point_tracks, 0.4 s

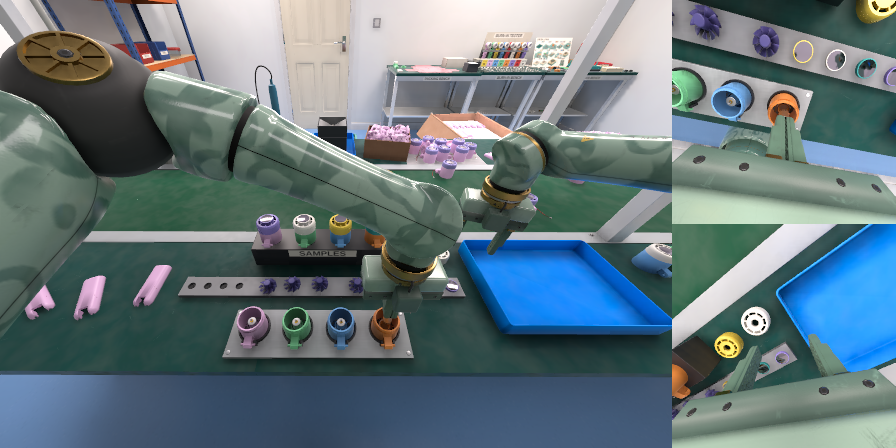R 299 43 490, 0 75 66, 94 23 -25, 66. L 95 149 389, 0 75 67, 100 0 -1, 1. Base. Head 0 42. Camera 454, 0 -74 -67
0: (497.9, 197.5, 0.411)
1: (450.2, 237.8, 0.501)
2: (493.4, 247.7, 0.480)
10: (403.4, 266.1, 0.310)
11: (395.5, 308.8, 0.389)
12: (383.5, 308.7, 0.390)
base: (0.000, 0.000, 0.000)
head: (0.001, 0.734)

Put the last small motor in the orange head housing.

0: (497.9, 197.4, 0.411)
1: (450.2, 237.7, 0.501)
2: (493.4, 247.6, 0.479)
10: (399.1, 278.0, 0.328)
11: (392.1, 316.2, 0.408)
12: (381.1, 316.2, 0.408)
head: (0.003, 0.733)
